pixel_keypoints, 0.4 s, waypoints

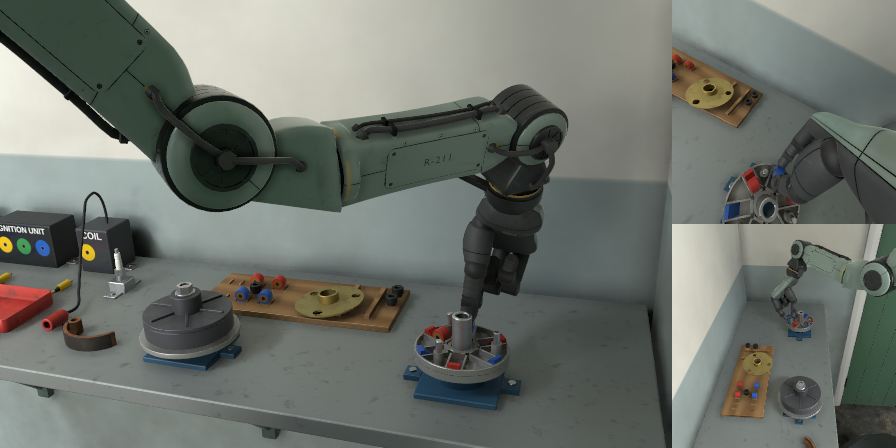R 174 109 898, -24 96 10, 36 -1 93, 5, tips 19 39 149, 21 72 150, 9 54 76, -13 51 67. Base. Camera 493, -5 -94 -34

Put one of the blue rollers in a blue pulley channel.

R658491500632627498635624502t500499500i500501500m500499500r500499500 B500500500
